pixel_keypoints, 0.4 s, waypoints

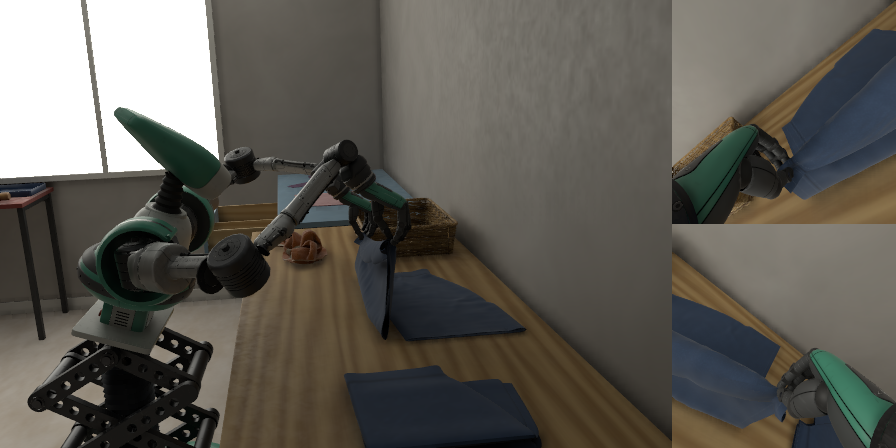R 121 31 1415, 5 97 23, 99 -7 8, 0, tips 15 49 121, 17 60 127, 3 55 124, -12 50 121, -28 52 109. L 79 35 1840, 4 97 24, -99 6 -8, 1, tips 16 -42 122, 19 -60 126, 4 -58 125, -12 -53 122, -27 -55 109. Base. Camera 1393, -4 -97 -24

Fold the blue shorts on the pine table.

R537442499534521499543520499t504522487i503478491m502493497r500500500l500500500 L514457499512517499516517499t503473486i501520492m500508497r500499500l500500500 B530500501
